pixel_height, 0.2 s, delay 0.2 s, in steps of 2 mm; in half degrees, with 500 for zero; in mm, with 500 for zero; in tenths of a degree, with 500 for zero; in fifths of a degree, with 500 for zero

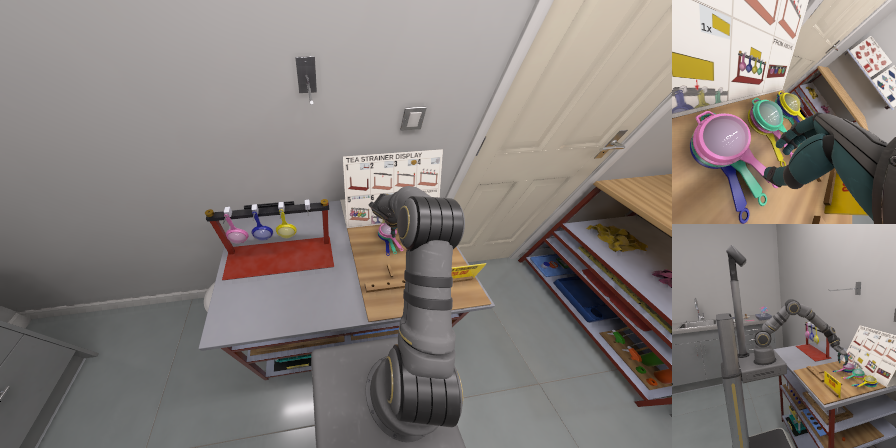R 240 651 555, 0 100 0, 93 0 37, 29, tips 13 18 105, 18 60 106, 4 60 105. Base. Head -8 47. Camera 1554, 0 73 68, 100 0 0

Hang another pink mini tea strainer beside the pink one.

R397234447500500500499t500501500i499498500 B500500500
